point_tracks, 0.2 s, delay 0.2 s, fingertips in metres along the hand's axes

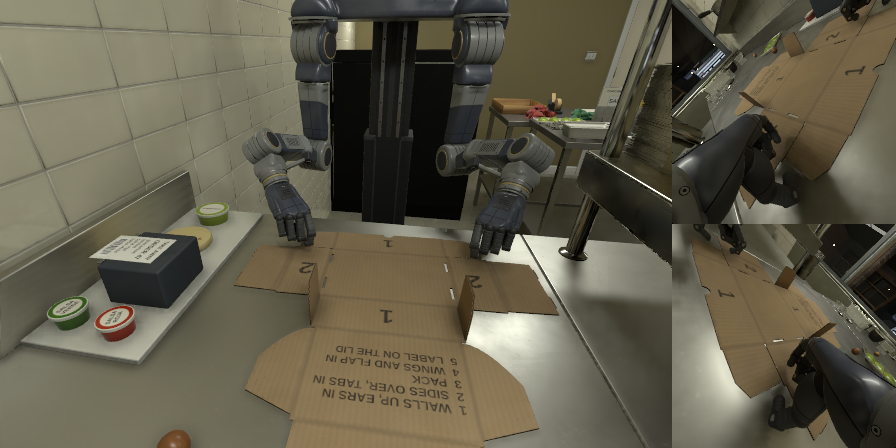R -79 44 773, 8 93 35, 53 26 -81, 30, tips 16 16 107, 16 78 107, 6 44 74, -10 40 66, -22 39 60. L 303 67 724, -9 92 37, 65 -23 73, 30, tips 16 -16 107, 16 -77 108, 6 -44 74, -10 -40 66, -22 -39 59. Base. Camera 404, 0 -89 -46
0: (293.0, 190.8, 0.731)
1: (294.9, 239.2, 0.793)
2: (304.8, 246.0, 0.753)
3 thumb: (0.016, 0.016, 0.107)
4 index: (0.016, 0.078, 0.107)
5 middle: (0.006, 0.044, 0.074)
6 ring: (-0.010, 0.040, 0.066)
7 little: (-0.022, 0.039, 0.060)
10: (494.1, 200.7, 0.679)
11: (483.2, 251.5, 0.742)
12: (475.0, 258.6, 0.706)
13 thumb: (0.016, -0.016, 0.107)
14 index: (0.016, -0.077, 0.108)
15 middle: (0.006, -0.044, 0.074)
16 ring: (-0.010, -0.040, 0.066)
17 little: (-0.022, -0.039, 0.059)
base: (0.000, 0.000, 0.000)

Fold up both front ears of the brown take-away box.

0: (298.4, 194.4, 0.733)
1: (299.9, 242.4, 0.795)
2: (310.0, 249.3, 0.755)
3 thumb: (0.016, 0.015, 0.106)
7 little: (-0.021, 0.039, 0.060)
10: (487.5, 204.1, 0.685)
11: (477.3, 254.3, 0.747)
12: (468.9, 261.4, 0.711)
14 index: (0.016, -0.078, 0.108)
15 middle: (0.006, -0.044, 0.075)
17 little: (-0.021, -0.039, 0.059)
